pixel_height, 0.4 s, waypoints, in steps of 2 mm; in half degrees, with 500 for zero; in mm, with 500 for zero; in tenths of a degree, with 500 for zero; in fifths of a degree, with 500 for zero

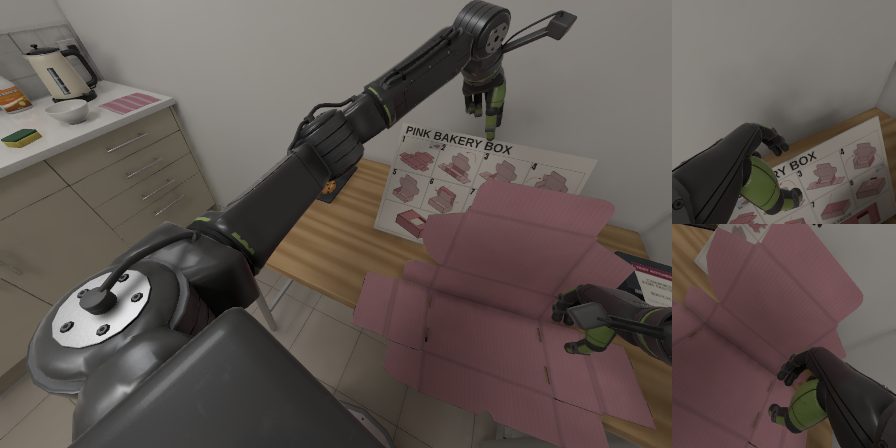R 382 422 150, 6 100 -5, 34 3 94, 35, tips 15 22 124, 23 72 125, 6 71 125, -10 41 66, -22 39 60. L 344 259 530, 31 93 -20, -47 -3 -88, 55, tips 15 -12 124, 23 -82 125, 7 -82 125, -10 -40 67, -22 -39 60. Base. Head 39 47. Camera 1422, 0 73 68, 100 0 0

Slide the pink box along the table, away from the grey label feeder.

R567330500500500500499t500500500i500500501m500500500l500500500 L458126603516518507501t500500500i500500500m500500500r500500500l500499500 B500500501
